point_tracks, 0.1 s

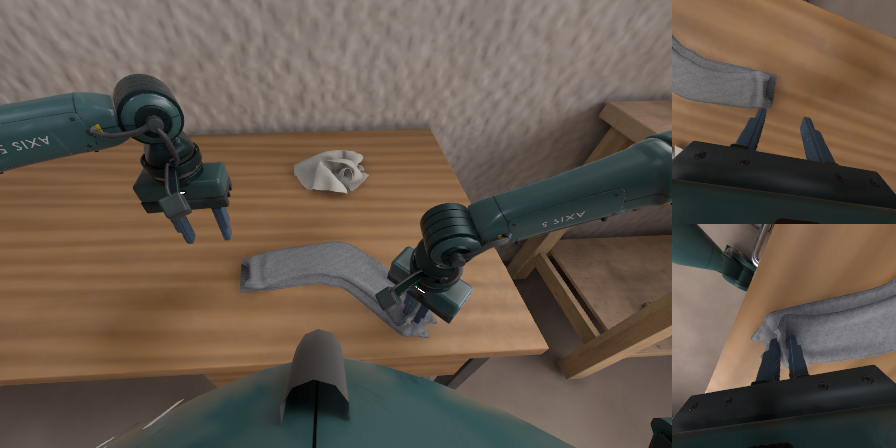R 137 153 512, -1 67 74, -73 -51 46, 12. L -210 15 481, 0 69 72, -99 9 -8, 49. Base. Head -3 47. Camera 1294, 0 -68 -73
0: (430.5, 273.1, 0.423)
1: (421.3, 316.6, 0.504)
2: (405.9, 304.9, 0.519)
10: (178.6, 172.6, 0.394)
11: (185.4, 234.1, 0.478)
12: (228.4, 230.1, 0.484)
base: (0.000, 0.000, 0.000)
head: (-0.050, 0.819)

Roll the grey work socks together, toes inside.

0: (430.4, 274.3, 0.425)
1: (421.6, 317.8, 0.506)
2: (406.3, 306.3, 0.521)
10: (178.8, 172.4, 0.394)
11: (185.5, 233.9, 0.478)
12: (228.5, 230.0, 0.484)
